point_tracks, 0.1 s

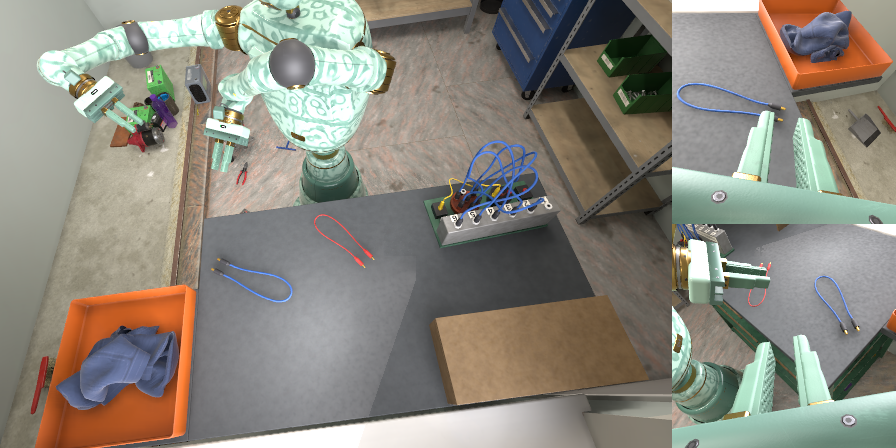R -539 -267 894, 77 59 25, -49 79 -36, 18. L -323 -160 932, -25 96 12, -94 -27 22, 18. Base. Camera 1028, -7 -45 -89
0: (90.7, 92.2, 0.865)
1: (138.3, 118.2, 0.901)
2: (128.2, 127.9, 0.887)
10: (228.2, 122.7, 0.918)
11: (213.0, 163.9, 0.937)
12: (224.9, 167.2, 0.928)
base: (0.000, 0.000, 0.000)

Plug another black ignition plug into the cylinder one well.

0: (90.9, 92.4, 0.864)
1: (138.5, 118.5, 0.900)
2: (128.5, 128.3, 0.887)
10: (228.6, 122.9, 0.917)
11: (213.5, 164.3, 0.936)
12: (225.4, 167.5, 0.928)
base: (0.000, -0.003, -0.016)
